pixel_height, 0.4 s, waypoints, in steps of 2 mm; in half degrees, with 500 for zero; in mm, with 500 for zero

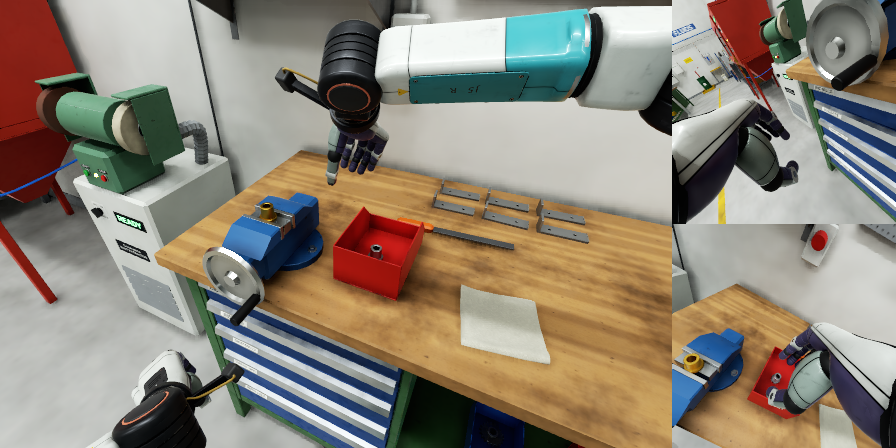R 8 258 514, -23 97 11, 44 0 90, 45, tips 15 17 122, 21 78 123, 4 78 123, -12 78 120, -27 80 107. L -240 544 295, 7 94 35, 74 18 -64, 41, tips 13 -20 119, 21 -67 119, 4 -86 123, -13 -87 119, -26 -69 105. Camera 1446, 0 59 81, 100 0 0

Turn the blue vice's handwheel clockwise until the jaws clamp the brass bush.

R340169594499500501500t500500500i500501500m500500500r500500500l500499500 L191383452499501501504t500500500i500493503m500500500r500500500l499493501
